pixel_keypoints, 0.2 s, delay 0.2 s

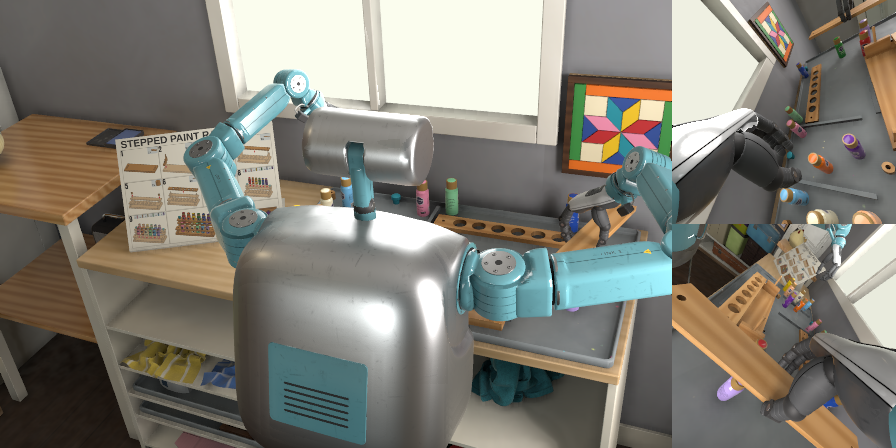R 523 33 1595, 10 84 53, -74 -29 60, 51, tips 16 12 125, 24 79 125, 6 79 126. L 19 -179 1880, 10 85 52, -96 22 -17, 29, tips 14 -25 125, 24 -69 126, 7 -69 126. Base. Camera 1082, -10 -84 -53

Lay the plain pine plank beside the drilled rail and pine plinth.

R702438512709519512691503511t501511499i499495499m500494499 L502325500498394500515389500t500500500i500500500m500500500 B500500500
